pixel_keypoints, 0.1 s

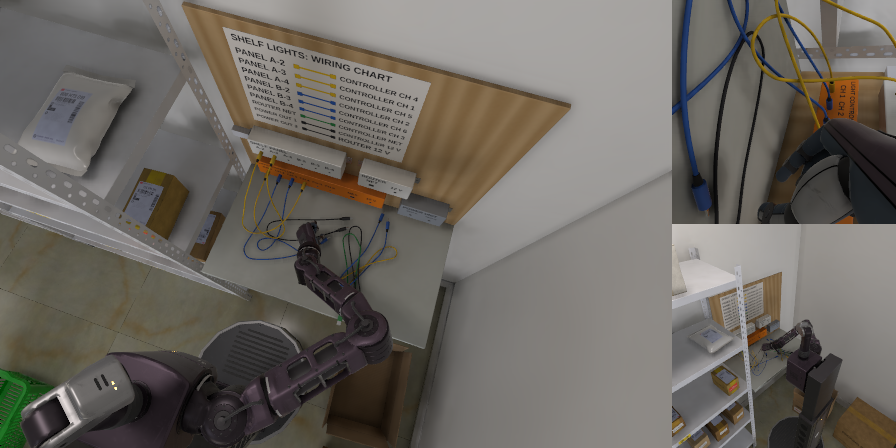R -58 25 1106, 51 -22 83, -69 -69 23, 12, tips 13 22 105, 13 57 105, 5 36 62, -8 33 55, -18 33 50. Base. Camera 1977, 1 -33 -94

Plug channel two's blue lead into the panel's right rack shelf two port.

R460532525486525521482516519t500500500i500500500m500500499r500500500l500500499 B500500500
